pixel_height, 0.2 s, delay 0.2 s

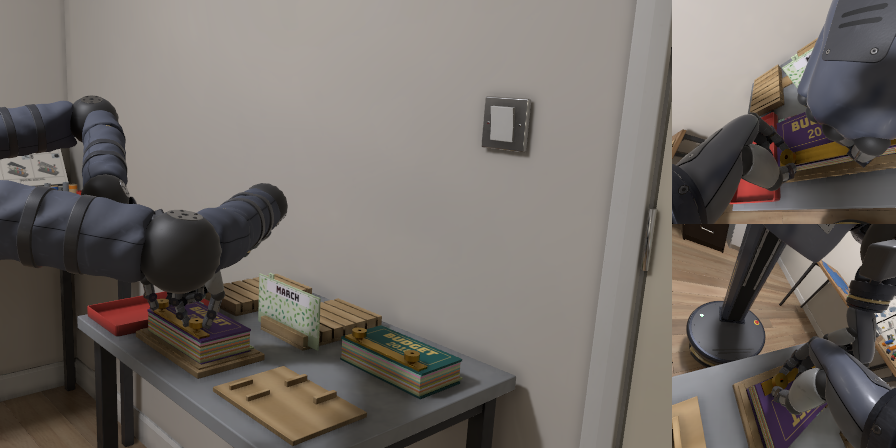R -211 403 1081, -1 100 1, -99 -1 14, 9, tips 15 30 124, 15 63 125, 7 45 63, -10 43 56, -22 42 51. L -289 403 1172, 0 100 -1, -53 0 -85, 10, tips 15 -29 124, 15 -63 125, 6 -45 64, -10 -43 57, -22 -42 51. Base. Camera 482, 1 21 98, 100 -4 0

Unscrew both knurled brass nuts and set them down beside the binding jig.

R195319079500494500503t500497500i500503500m500500501r500500500l500500500 L161299078500494501504t500503500i500496500m500500501r500501501l500501501 B500500500
